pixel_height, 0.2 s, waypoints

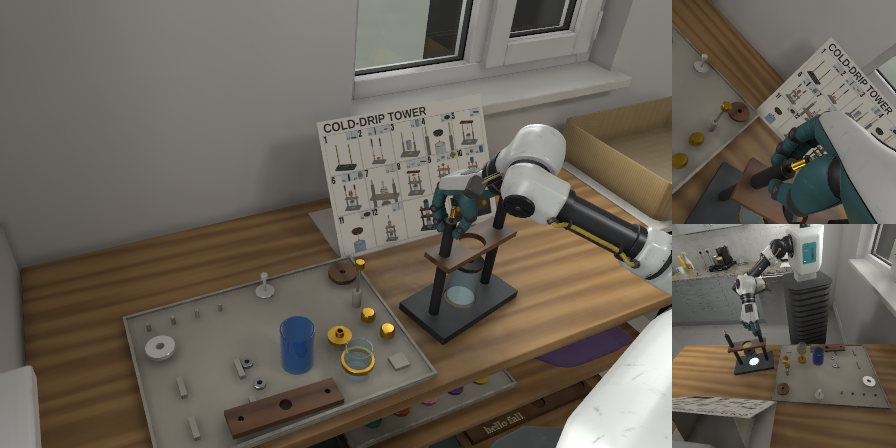R 220 598 805, -2 100 3, -62 -4 78, 12, tips 14 33 124, 24 60 125, 6 60 125, -10 43 56, -22 42 51. Base. Camera 825, 2 60 80, 100 -4 0

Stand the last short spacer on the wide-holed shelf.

R449228223501500500488t501509497i499495499m500496499r500499500l501500500 B500500500
